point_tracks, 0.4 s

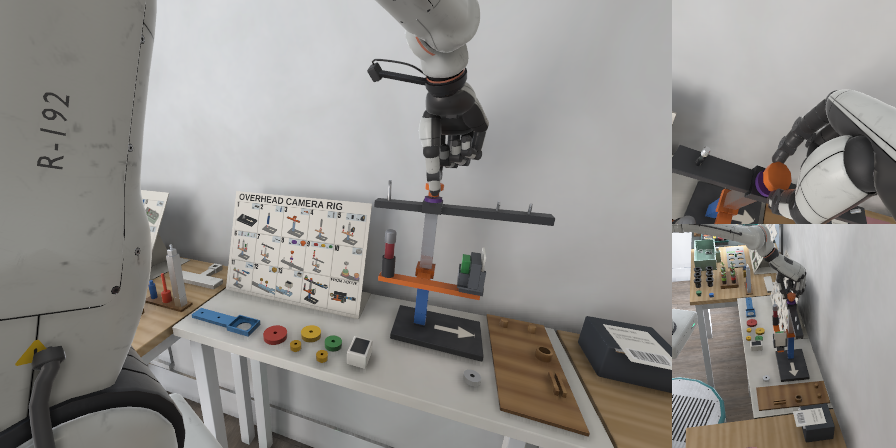R 210 -87 632, -1 95 31, 57 -25 78, 15, tips 14 41 177, 30 91 178, 10 63 99, -14 58 89, -31 58 80. Camera 481, 1 -95 -31
0: (441.3, 121.8, 0.594)
1: (432.1, 183.1, 0.618)
2: (437.2, 180.7, 0.645)
3: (0.014, 0.041, 0.177)
4: (0.030, 0.091, 0.178)
5: (0.010, 0.063, 0.099)
6: (-0.014, 0.058, 0.089)
7: (-0.031, 0.058, 0.080)

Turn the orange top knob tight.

0: (441.1, 121.5, 0.594)
1: (431.8, 182.9, 0.617)
2: (437.2, 180.4, 0.646)
3: (0.021, 0.037, 0.176)
4: (0.022, 0.096, 0.178)
7: (-0.030, 0.058, 0.080)
